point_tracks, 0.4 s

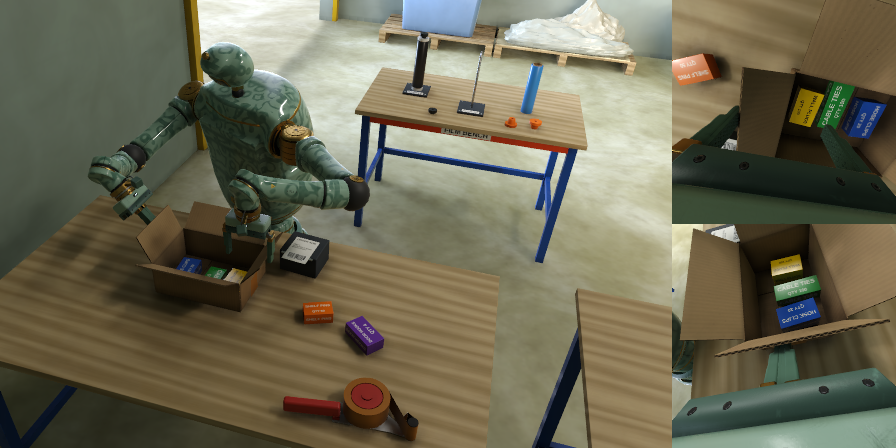R -518 6 1712, 60 74 30, -27 55 -79, 0. L -234 79 1608, -5 83 56, -96 -20 21, 110. Base. Camera 1149, 5 -82 -57
0: (126.1, 193.8, 1.675)
1: (157.3, 223.3, 1.720)
2: (153.7, 227.1, 1.704)
10: (246.9, 215.2, 1.540)
11: (226.4, 247.2, 1.621)
12: (271.0, 257.1, 1.594)
base: (0.000, 0.000, 0.000)

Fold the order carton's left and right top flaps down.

0: (139.4, 194.1, 1.662)
1: (170.6, 223.7, 1.707)
2: (167.2, 227.5, 1.691)
10: (231.5, 205.9, 1.539)
11: (211.6, 238.3, 1.620)
12: (255.9, 248.2, 1.593)
